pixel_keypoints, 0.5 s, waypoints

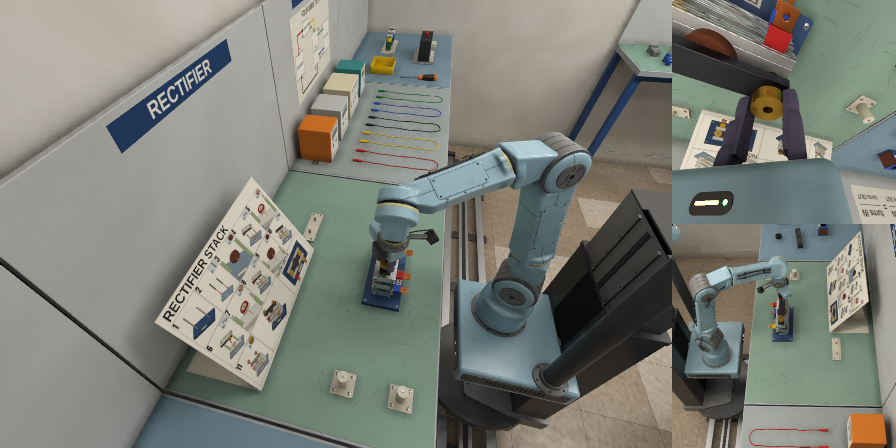R 128 101 796, 3 69 72, 39 66 -64, 28. Base. Camera 1684, -3 -69 -73

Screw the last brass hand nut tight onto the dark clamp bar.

R551511501548556489544565514 B500500500
